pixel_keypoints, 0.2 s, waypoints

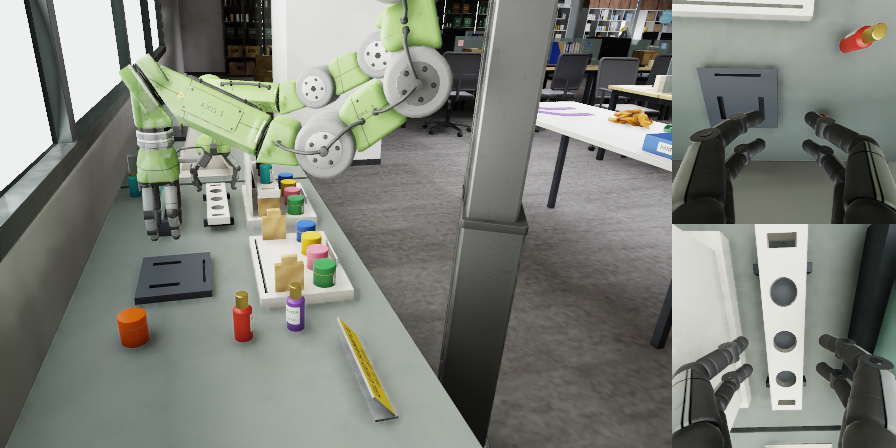R -338 -113 1388, -3 92 39, -97 7 -23, 78, tips 18 -47 146, 18 47 146, -18 47 147, -18 -47 146. L -311 3 900, -2 92 39, 24 39 -89, 44, tips 19 30 146, 18 -30 146, -18 -30 146, -18 31 146. Base. Camera 536, 3 -92 -39

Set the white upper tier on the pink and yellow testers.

R377384503400444503362447502t500500500i500500500m500500500r500499500 L323407500329513497332490503t500500500i500500500m500500500r500500500 B500500500
